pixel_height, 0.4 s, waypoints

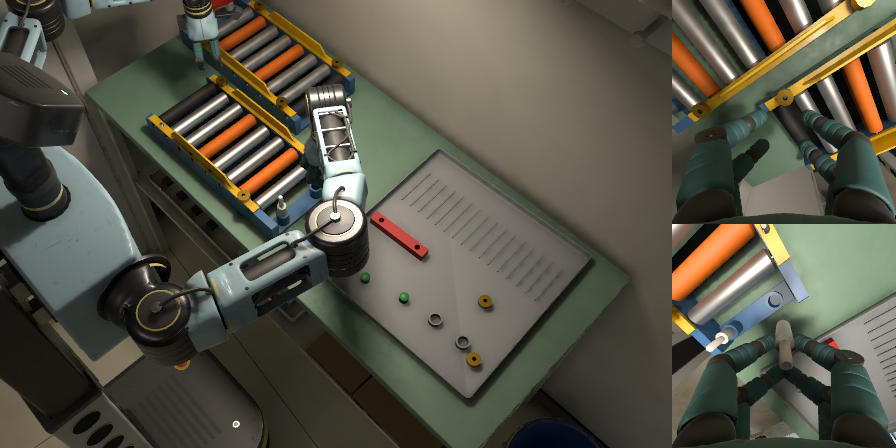R -14 1129 812, 0 100 -1, 98 0 22, 14, tips 19 -14 130, 19 15 130, -19 5 127, -19 -5 127. L -287 1110 1139, 0 100 0, 21 0 -98, 34, tips 19 25 131, 19 -25 131, -19 -24 131, -19 24 131. Base. Camera 1264, 0 85 53, 100 0 0

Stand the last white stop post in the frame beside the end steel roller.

R314174111501514500486t500516493i500475488m500486491r500515492 L208056155500500500499t500500500i500500500m500500500r500500500 B500500500
